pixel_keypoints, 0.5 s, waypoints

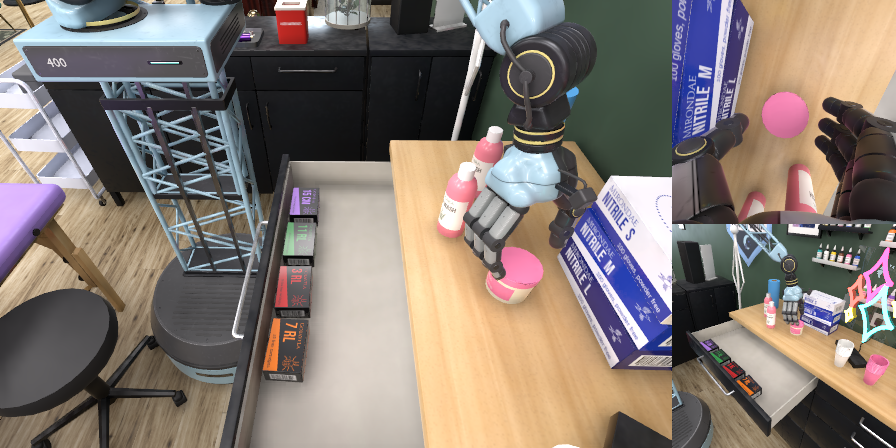R 301 36 606, 17 82 55, -97 24 -6, 96, tips 0 -60 176, 30 59 178, 0 59 178, -30 59 178. Camera 700, -1 -70 -72

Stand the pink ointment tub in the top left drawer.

R670434523702499533662564464t500498500i500502500m500502500r500501500
